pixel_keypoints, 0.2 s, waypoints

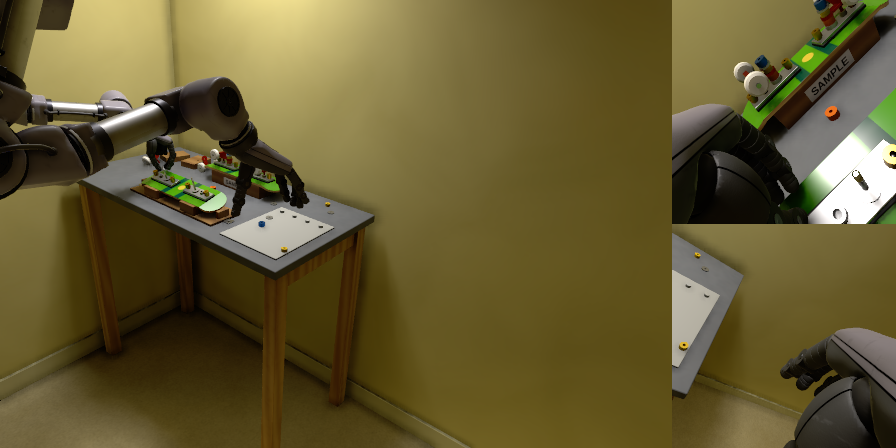R -134 -37 856, -8 90 43, 77 -22 61, 96, tips 15 -12 123, 26 105 124, 5 106 125, -16 106 122, -40 102 103. L -540 -179 1418, -7 88 47, -72 28 -63, 13, tips 17 -35 124, 22 -64 125, 5 -63 126, -11 -40 66, -27 -37 60. Base. Camera 1348, 8 -90 -43

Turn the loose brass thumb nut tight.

R429377497399479497453461497 L320361497315420490334415503t505528503i500500500m500499500r500500499l500500499 B500500500
